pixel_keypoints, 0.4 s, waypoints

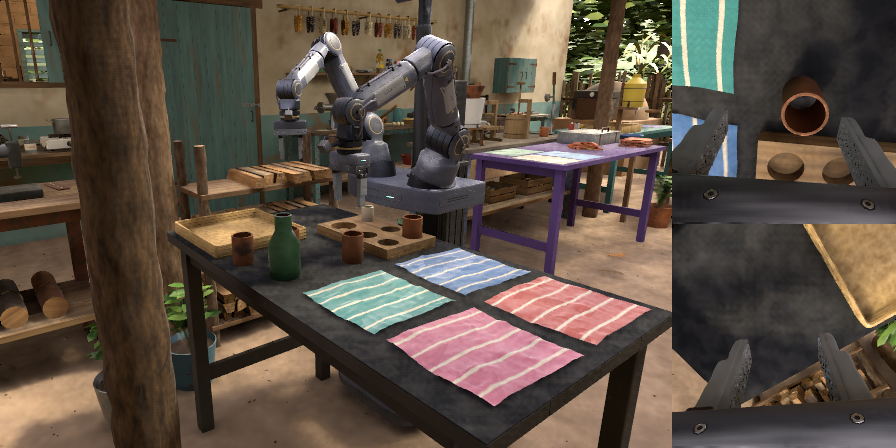R -157 -239 1714, 1 96 28, -99 5 -13, 51. L 35 -66 1286, 1 96 27, -62 -21 76, 84. Base. Camera 480, -1 -96 -27

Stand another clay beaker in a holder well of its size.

L516419544504478542528489545 B500500500
